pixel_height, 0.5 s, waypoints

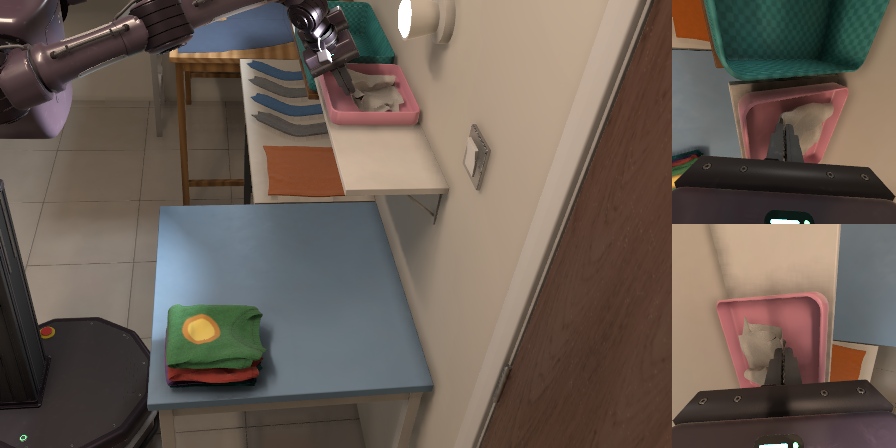R 97 752 1407, 49 86 12, -86 50 -13, 2. L 82 750 1511, 52 84 -14, 85 -51 12, 2. Base. Camera 1203, 6 63 77, 100 -9 0

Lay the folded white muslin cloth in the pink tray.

R341094432498500515501 L334071434498500515501 B500499500
